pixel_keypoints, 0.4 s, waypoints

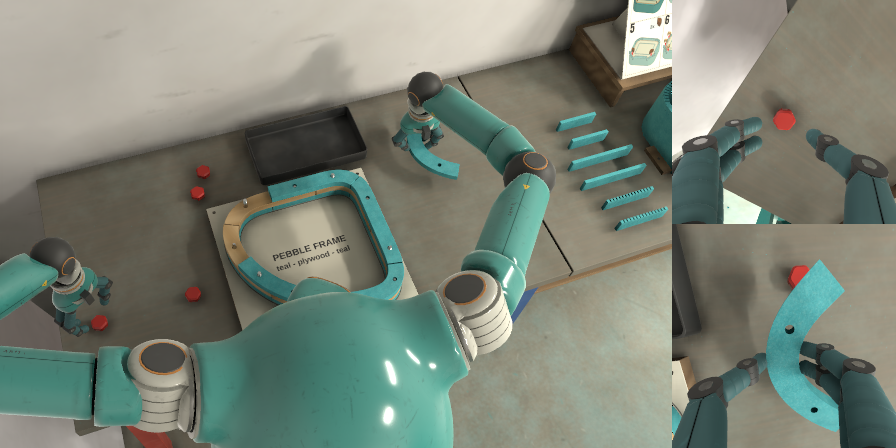R 192 -191 1592, 3 37 93, 96 -27 7, 31, tips 0 -25 145, 12 23 147, -12 23 146. L -488 176 1333, -4 51 86, 57 -70 43, 48, tips 0 33 146, 12 -32 147, -12 -32 146. Base. Camera 1325, 4 -51 -86

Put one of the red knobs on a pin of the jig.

R590303470575357466589353468t500516495i500487496m500489496 L238592500270609501243651499t500500500i500500500m500500500 B500500500
